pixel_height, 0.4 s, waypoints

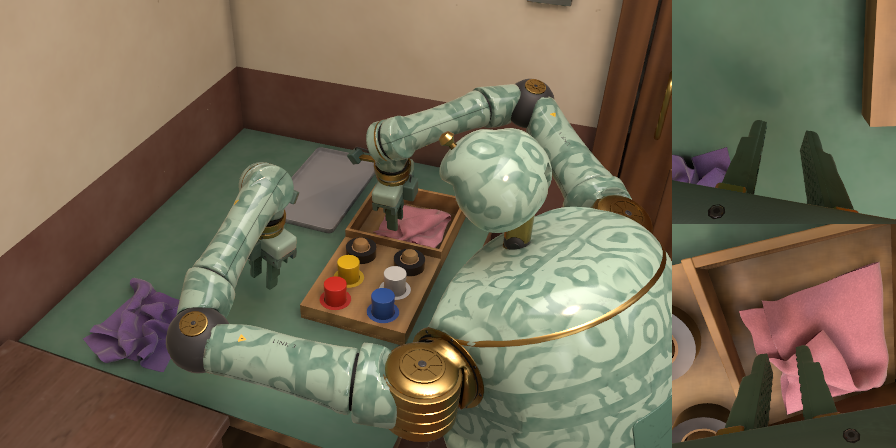R 96 887 1211, 7 98 18, 38 -20 90, 22. L -153 882 1038, -11 99 10, 74 15 -66, 30. Base. Camera 955, -2 59 80, 100 3 0

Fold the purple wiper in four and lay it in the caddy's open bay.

R394207098499500500500 L263275074 B500500500
